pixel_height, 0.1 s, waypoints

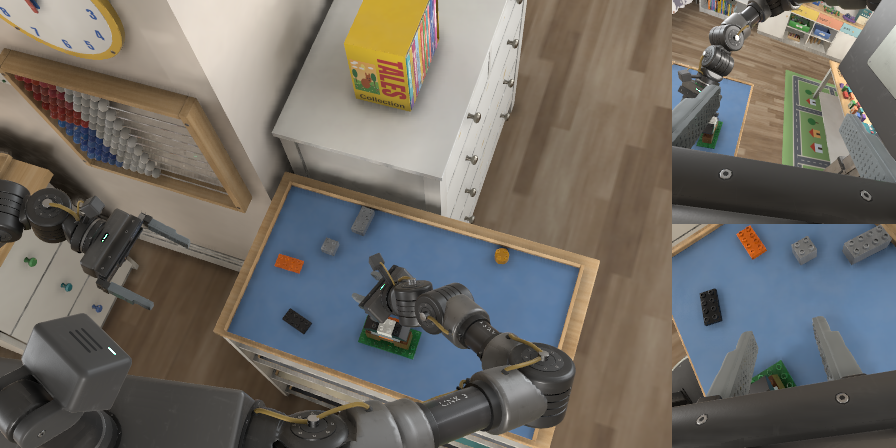R -153 1473 522, -50 74 44, 66 1 75, 52. L -445 1088 429, 87 28 -41, -40 -11 -91, 110. Camera 1615, -13 90 41, 99 15 0

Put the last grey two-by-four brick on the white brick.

R366279139501511500500 L163271527500500500500
